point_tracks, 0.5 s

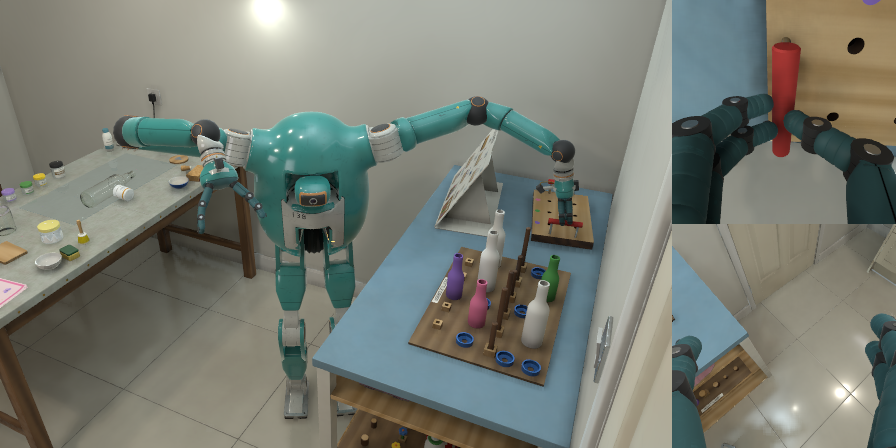R -249 -12 1365, 32 91 -27, -91 22 -35, 126, tips 0 -75 146, 12 74 147, -12 74 147. L 741 -17 1848, 22 87 44, 30 -49 82, 6, tips 0 9 142, 12 -16 147, -12 -12 145. Base. Camera 1037, -1 -86 -51
0: (216.9, 173.5, 1.397)
1: (259.8, 211.6, 1.391)
2: (200.0, 224.9, 1.339)
3: (0.000, -0.075, 0.146)
4: (0.012, 0.074, 0.147)
5: (-0.012, 0.074, 0.147)
10: (563.2, 184.4, 1.795)
11: (564.8, 215.9, 1.858)
12: (565.0, 219.8, 1.837)
13: (0.000, 0.009, 0.142)
14: (0.012, -0.016, 0.147)
15: (-0.012, -0.012, 0.145)
base: (0.000, 0.000, 0.000)

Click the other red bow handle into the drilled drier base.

0: (217.5, 173.3, 1.397)
1: (260.3, 211.5, 1.390)
2: (200.5, 224.7, 1.339)
10: (562.9, 186.2, 1.798)
11: (564.2, 215.7, 1.873)
12: (564.5, 223.5, 1.830)
13: (0.000, 0.025, 0.145)
14: (0.012, -0.023, 0.146)
15: (-0.012, -0.023, 0.147)
